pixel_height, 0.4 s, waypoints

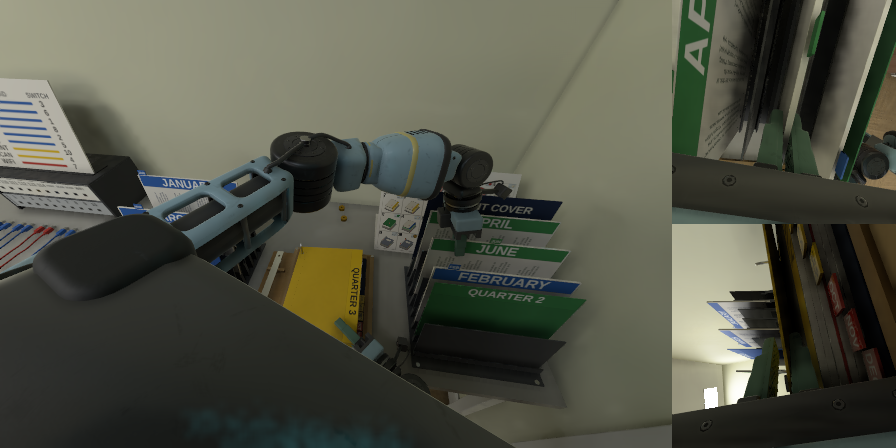R 12 615 247, -67 7 74, 10 99 0, 13. L 290 442 357, 22 95 -21, -13 -18 -98, 5. Base. Head 30 45. Camera 681, 0 71 71, 100 0 0

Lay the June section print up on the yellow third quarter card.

R341330064500500500501 L459244250500500500495 B500501499
